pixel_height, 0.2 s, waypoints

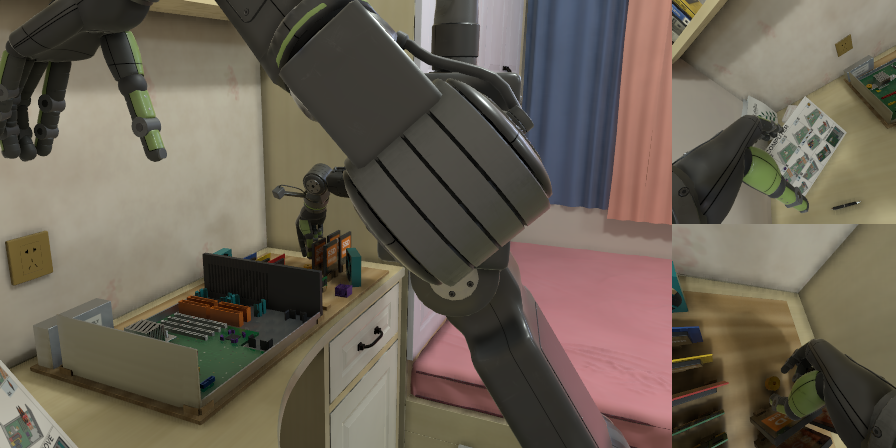R -82 465 1506, 5 98 -17, -31 18 93, 21, tips 15 22 124, 15 72 125, 6 43 74, -10 40 66, -21 39 60. L -207 57 500, 0 100 2, 96 0 -27, 96, tips 15 12 123, 21 -106 124, 4 -106 125, -13 -107 122, -28 -104 102. Base. Camera 531, 0 25 97, 100 1 0

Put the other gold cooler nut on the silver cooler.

R306260044500500500500t500500500i500499499m500500500r500500500l500500500 L093144474
